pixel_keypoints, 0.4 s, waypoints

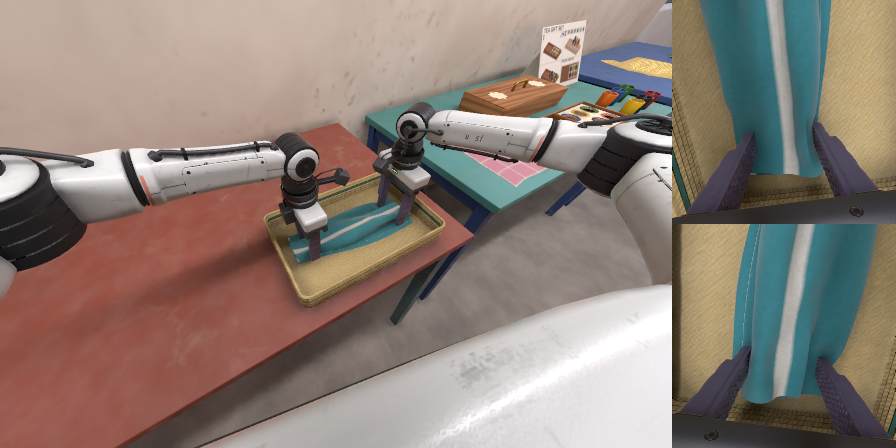R 155 -36 641, -1 63 77, -49 -67 55, 73. L -69 52 567, -1 62 78, 49 69 -54, 63. Base. Head -18 50. Camera 1288, 0 -64 -77

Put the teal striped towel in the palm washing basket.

R562433506564501500541464511 L468486503481555493464511510 B500500500 E501500
